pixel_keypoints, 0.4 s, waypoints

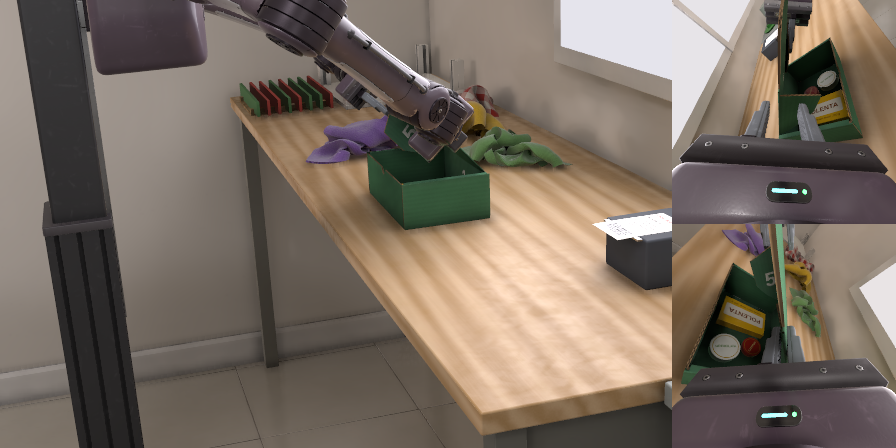R 182 -155 1809, 11 3 99, 66 -75 -5, 8. L 110 -233 1989, 56 54 -63, -64 76 8, 38. Base. Camera 585, -7 -95 -31

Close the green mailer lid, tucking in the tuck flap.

R602353500600371500607358500 L515186465541265480568228481 B500500500
